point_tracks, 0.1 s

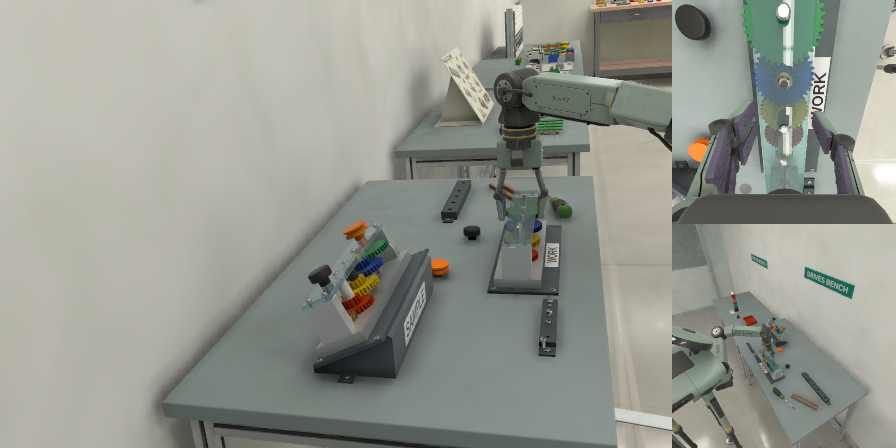R 375 -29 1406, 11 94 32, 94 0 -33, 64. Base. Camera 568, -11 -94 -32
0: (518.8, 150.9, 1.367)
1: (499.4, 208.8, 1.419)
2: (542.1, 208.5, 1.392)
base: (0.000, 0.000, 0.000)

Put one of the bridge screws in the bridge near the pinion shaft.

0: (518.5, 142.2, 1.359)
1: (509.1, 200.7, 1.405)
2: (531.5, 200.3, 1.391)
